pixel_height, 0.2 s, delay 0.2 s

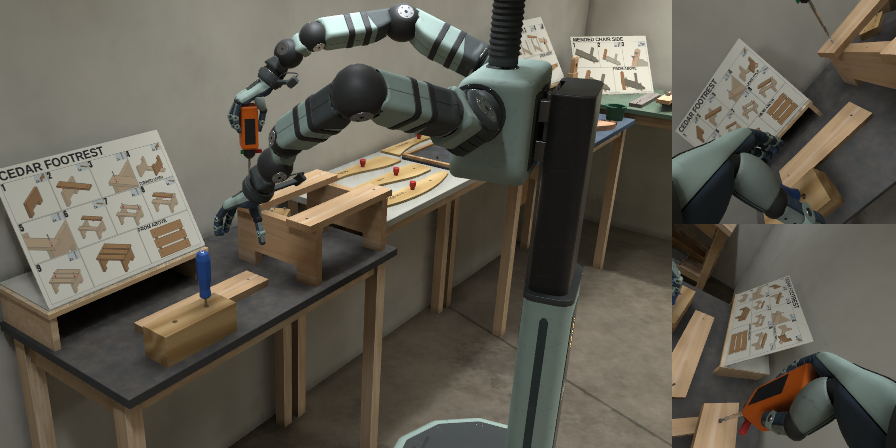R -203 472 1747, -2 100 -3, -98 -2 -20, 36, tips 9 15 104, 18 62 105, 4 64 105, -10 65 102. L -184 616 1426, 0 100 0, 84 1 -55, 81, tips 12 11 103, 17 -90 104, 3 -90 105, -11 -90 102. Base. Camera 832, 1 38 92, 100 -2 0

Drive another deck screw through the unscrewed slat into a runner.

R248133345500500500485t504539485i499477493m500487495r500495499 L242234216t500501500i500500500m500501500r500500500 B500500500
